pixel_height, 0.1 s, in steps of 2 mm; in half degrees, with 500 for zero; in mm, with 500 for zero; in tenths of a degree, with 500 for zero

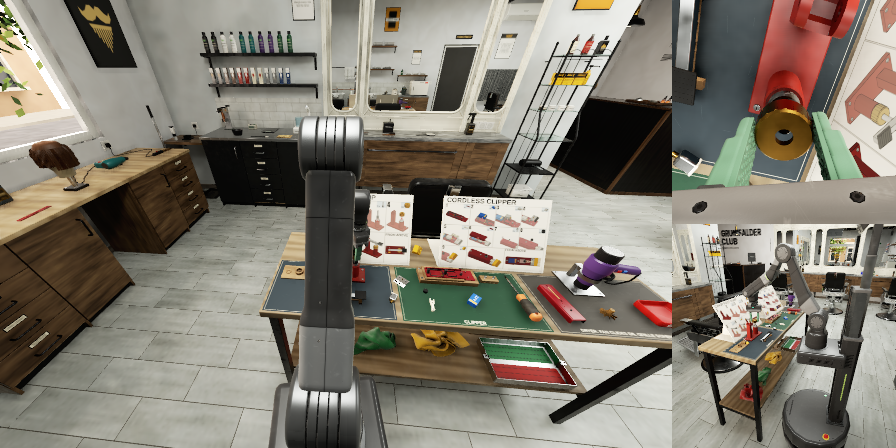R 73 576 633, 0 100 0, -27 0 96, 41. Base. Camera 1551, 0 57 82, 100 0 0

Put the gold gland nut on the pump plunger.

R354255481500500499487
